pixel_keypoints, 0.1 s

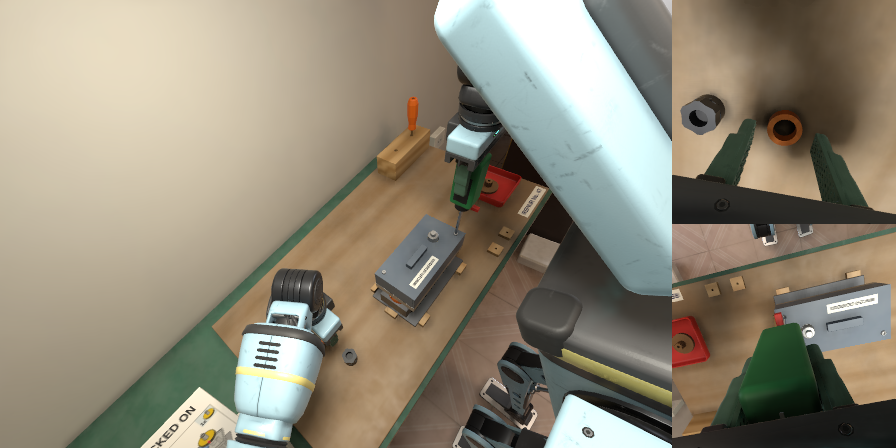R 233 -78 534, 18 60 78, -66 66 -36, 42. L -29 237 670, 17 61 78, -74 -45 51, 52. Base. Camera 706, -17 -61 -78

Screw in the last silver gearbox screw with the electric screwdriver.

R643351517637424510623450517 L474627501 B500500500
